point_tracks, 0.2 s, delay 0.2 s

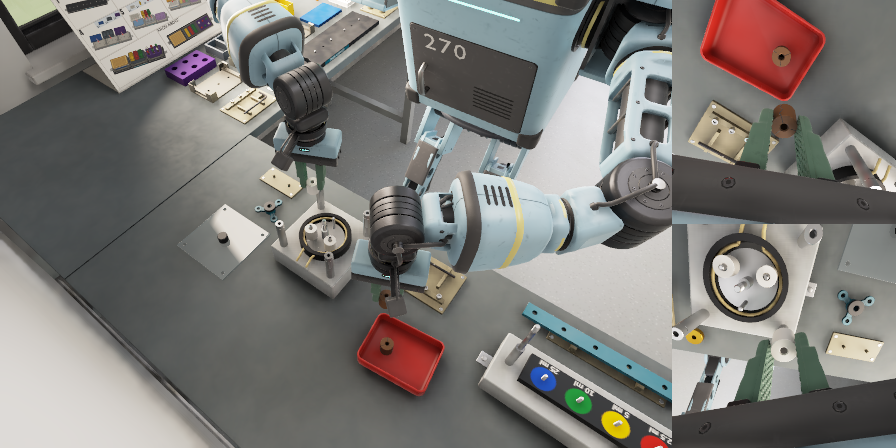R -46 -82 845, 3 59 80, -98 -16 15, 23. L 85 120 735, 3 60 80, -97 -17 17, 23. Base. Camera 781, -3 -60 -80
0: (306.3, 133.3, 0.748)
1: (322.1, 182.1, 0.842)
2: (300.7, 178.9, 0.848)
10: (390.5, 256.5, 0.639)
11: (373.1, 292.1, 0.739)
12: (398.3, 297.2, 0.732)
base: (0.000, 0.000, 0.000)

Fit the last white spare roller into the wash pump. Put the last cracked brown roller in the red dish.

0: (328.9, 147.6, 0.728)
1: (336.7, 195.3, 0.822)
2: (326.3, 193.7, 0.826)
10: (423.2, 308.0, 0.628)
11: (407.8, 339.0, 0.726)
12: (419.9, 341.7, 0.722)
